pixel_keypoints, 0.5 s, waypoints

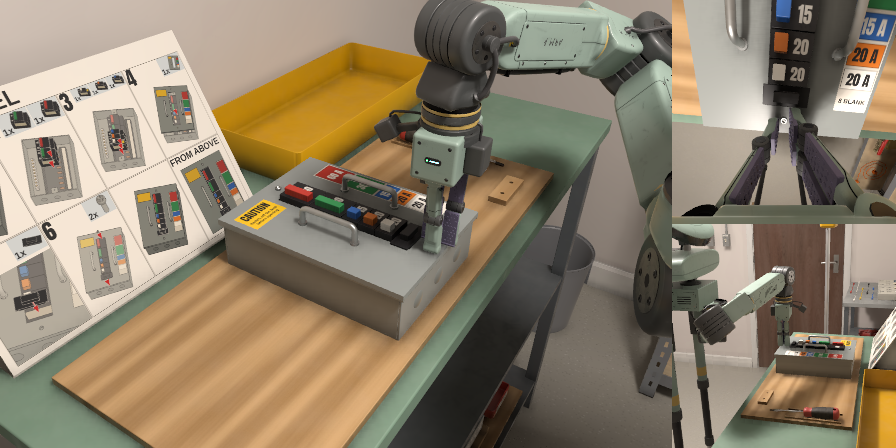R 123 13 770, 0 83 56, 48 -49 73, 12. Base. Camera 548, 0 -83 -56

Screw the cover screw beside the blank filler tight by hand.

R609384501595524503603506499
